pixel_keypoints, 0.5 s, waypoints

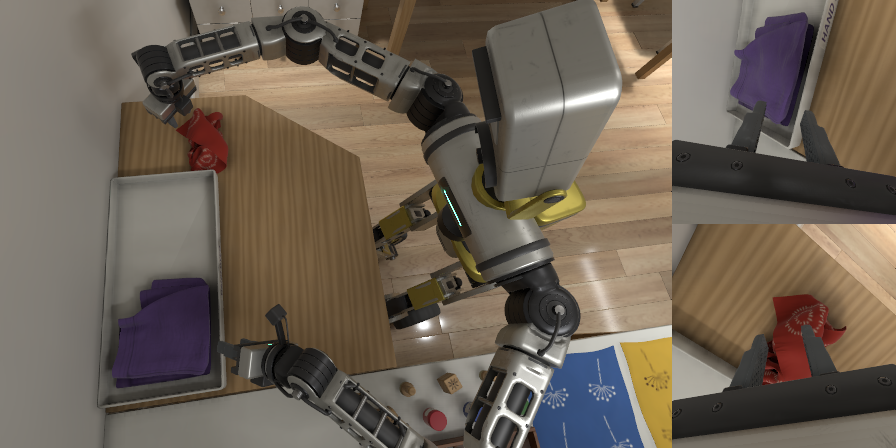R -385 -267 891, -22 15 96, 54 -80 25, 40. L -198 238 706, -76 1 64, 64 15 76, 41. Base. Camera 1688, 8 -32 -94

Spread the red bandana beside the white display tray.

R333291530333340524351319526 L438702500
